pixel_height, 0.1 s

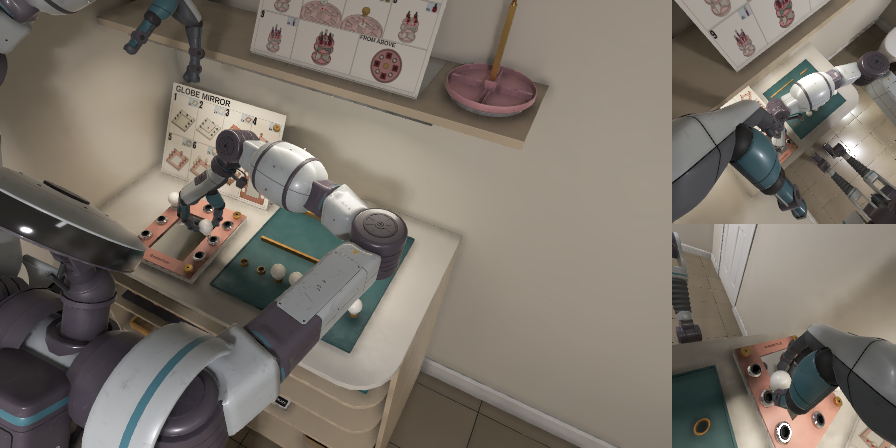R -332 906 912, 0 100 -1, -98 0 -20, 31, tips 22 33 153, 34 85 154, 9 83 154. L -325 429 881, -28 74 -61, -54 -65 -53, 119, tips 21 14 152, 30 -130 154, 6 -130 154. Base. Camera 1017, 2 70 71, 100 -3 0

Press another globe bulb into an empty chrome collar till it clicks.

R189213113501500500485t501513497i499493498m500494498 L164060588500500500500 B500500500
